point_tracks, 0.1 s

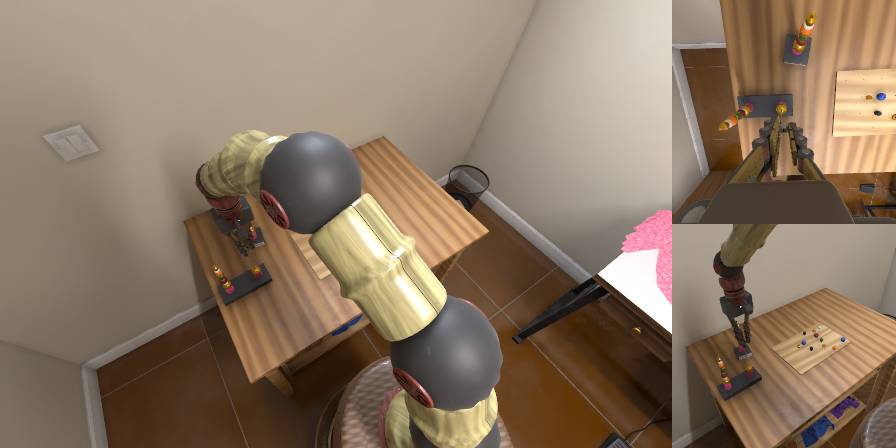R -261 63 892, 0 58 81, 84 -44 31, 13. Base. Camera 977, 0 -58 -81
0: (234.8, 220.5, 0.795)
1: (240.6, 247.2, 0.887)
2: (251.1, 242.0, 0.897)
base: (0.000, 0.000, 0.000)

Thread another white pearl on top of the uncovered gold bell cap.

0: (233.6, 222.0, 0.797)
1: (240.9, 247.7, 0.891)
2: (248.4, 244.0, 0.898)
